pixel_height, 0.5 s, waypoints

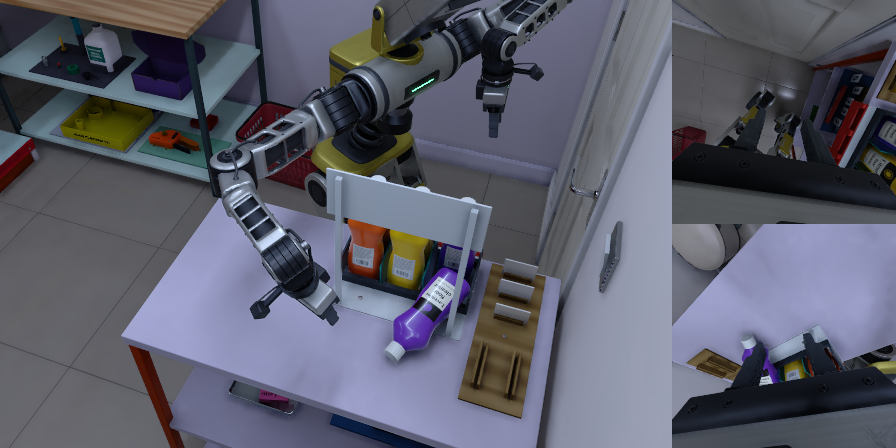R -29 967 722, 25 94 23, -73 3 69, 53. L 376 922 1227, 13 99 -4, -30 0 -95, 50. Base. Camera 1103, 0 72 70, 100 0 0

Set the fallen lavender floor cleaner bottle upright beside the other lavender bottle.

R389333088500498500500 L494127173500500500500 B500500500
